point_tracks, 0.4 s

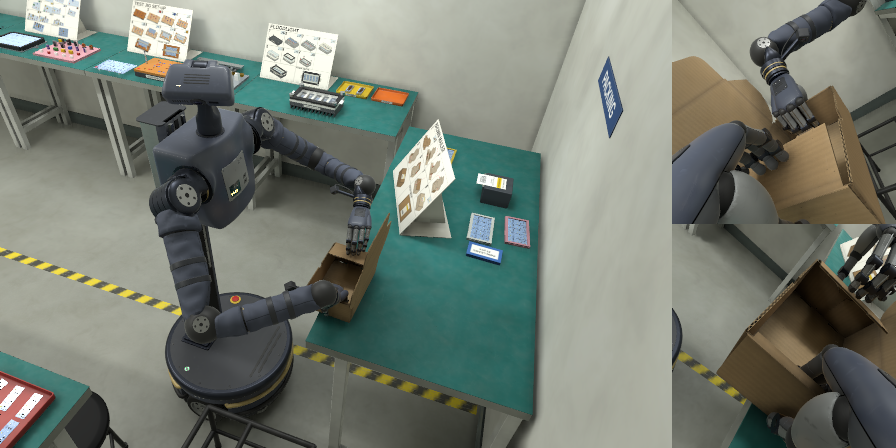R -25 265 1451, -4 76 65, 29 -61 73, 3, tips 17 39 123, 20 57 125, 5 56 124, -12 55 120, -27 53 109. L 51 78 1568, -11 96 25, 11 -24 96, 61, tips 15 -10 125, 21 -87 126, 4 -86 125, -12 -87 121, -27 -88 109. Base. Camera 1956, 5 -76 -65
0: (327.9, 283.0, 1.373)
1: (325.7, 312.4, 1.442)
2: (328.0, 306.8, 1.459)
3: (0.017, 0.039, 0.123)
4: (0.020, 0.057, 0.125)
5: (0.005, 0.056, 0.124)
6: (-0.012, 0.055, 0.120)
7: (-0.027, 0.053, 0.109)
10: (354.8, 211.5, 1.538)
11: (351.3, 243.2, 1.607)
12: (349.3, 250.2, 1.529)
13: (0.015, -0.010, 0.125)
14: (0.021, -0.087, 0.126)
15: (0.004, -0.086, 0.125)
16: (-0.012, -0.087, 0.121)
17: (-0.027, -0.088, 0.109)
base: (0.000, 0.000, 0.000)

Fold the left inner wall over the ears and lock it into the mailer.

0: (328.0, 285.7, 1.381)
1: (325.6, 314.7, 1.450)
2: (327.6, 309.9, 1.465)
3: (0.022, 0.074, 0.103)
4: (0.019, 0.036, 0.115)
5: (0.005, 0.047, 0.120)
6: (-0.012, 0.053, 0.120)
7: (-0.026, 0.052, 0.109)
10: (359.6, 219.1, 1.538)
11: (354.8, 250.7, 1.603)
12: (349.1, 256.1, 1.539)
13: (0.015, -0.014, 0.125)
14: (0.021, -0.080, 0.126)
15: (0.004, -0.080, 0.125)
16: (-0.012, -0.080, 0.121)
17: (-0.027, -0.082, 0.109)
